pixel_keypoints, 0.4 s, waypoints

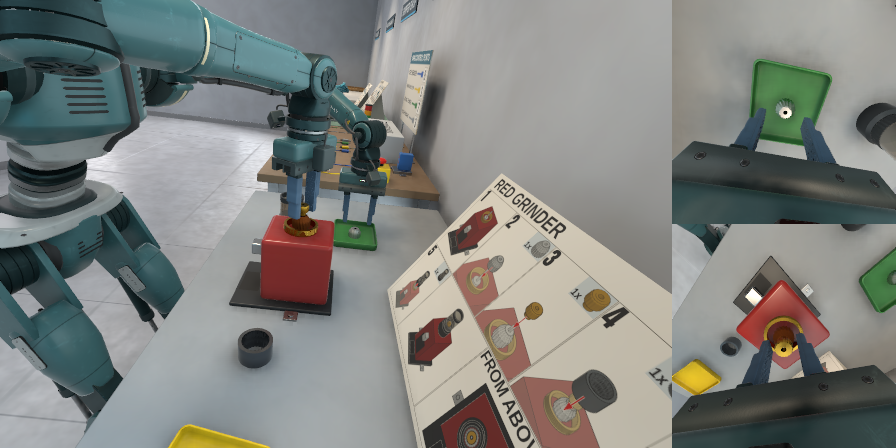R -58 -29 593, -10 89 43, 54 -32 78, 34. L 54 -15 867, -10 90 43, -99 -12 2, 50. Base. Camera 408, 11 -90 -43

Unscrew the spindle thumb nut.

R470369502461473530471472473 L527421500 B500500500
